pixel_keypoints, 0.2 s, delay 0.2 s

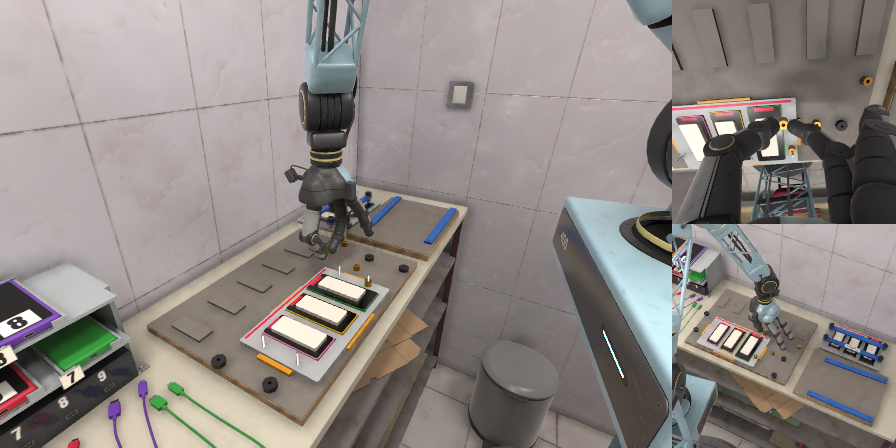R -17 46 715, 0 90 43, 62 -34 70, 9, tips 0 -18 176, 30 110 169, 0 14 178, -30 109 169. Camera 447, 1 -90 -43

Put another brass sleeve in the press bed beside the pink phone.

R459483351462578361462569361t500504498i500506495m500495497r500500500
